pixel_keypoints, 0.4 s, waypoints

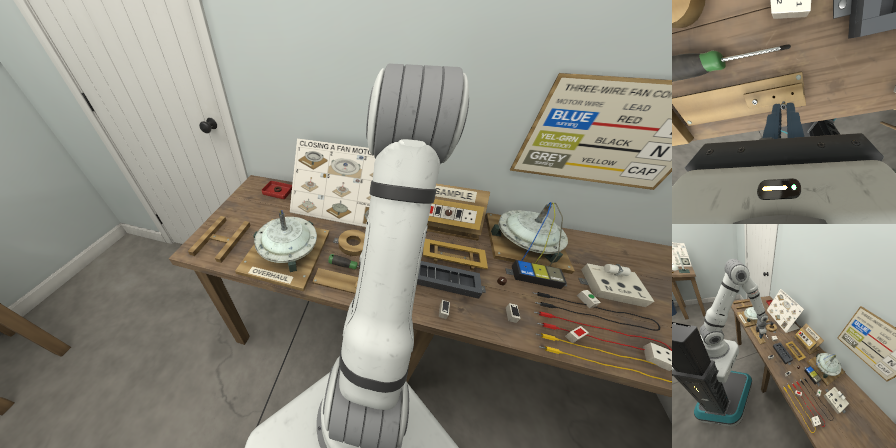R 124 175 791, 0 73 68, 92 26 -28, 8. Base. Head -35 43. Camera 706, 0 -74 -68

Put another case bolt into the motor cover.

R487526499486564499490568498 B500500500
